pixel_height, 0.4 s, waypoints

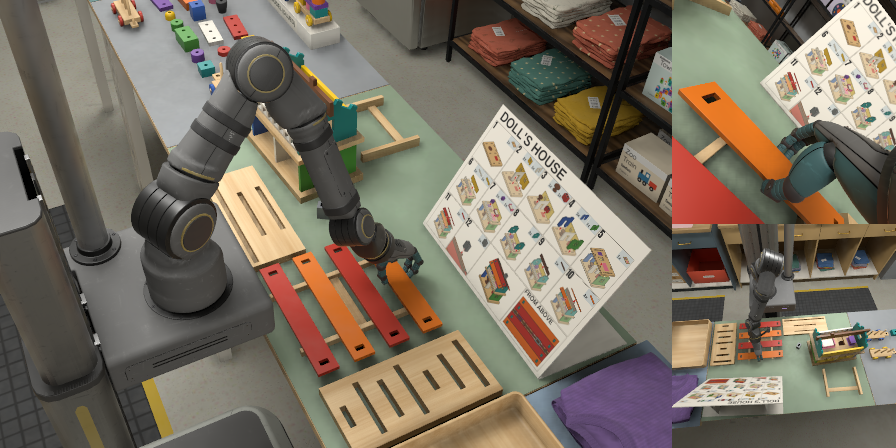R 117 1077 958, 0 100 0, 90 0 44, 36, tips 13 15 104, 20 64 105, 5 64 105. Base. Camera 1103, 0 70 71, 100 0 0

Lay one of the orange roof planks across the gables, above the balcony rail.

R397244107500500500486t501512498i499494499m500494499 B500500500
